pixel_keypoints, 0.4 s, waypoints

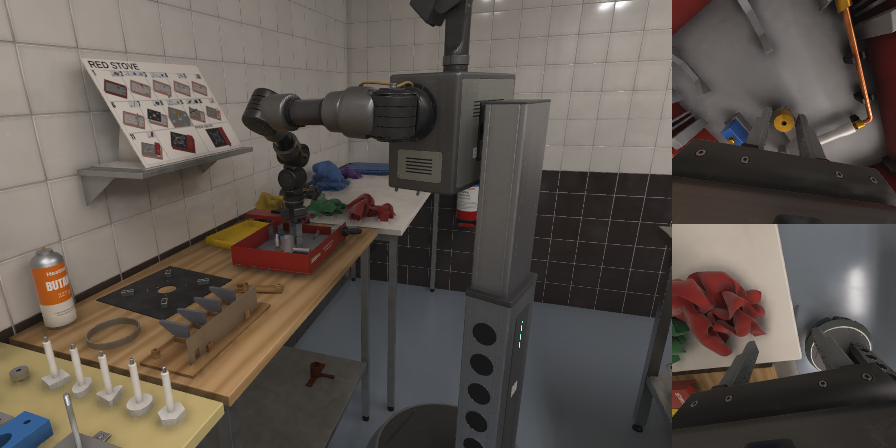R 285 -135 1685, -6 90 44, 93 20 -29, 76. L -134 50 1430, 3 95 30, 47 25 -85, 34. Camera 513, -2 -95 -30

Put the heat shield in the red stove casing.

R574405500 L457454491462510491456503492
